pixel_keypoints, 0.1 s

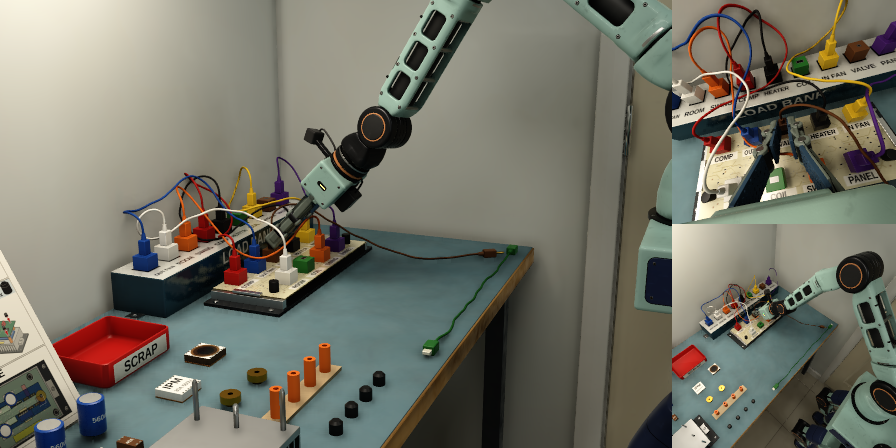R -97 18 1474, -62 61 50, 42 -28 86, 13. Base. Camera 479, -1 -96 -27

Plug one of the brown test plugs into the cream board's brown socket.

R486450500438519497449509503 B500500500
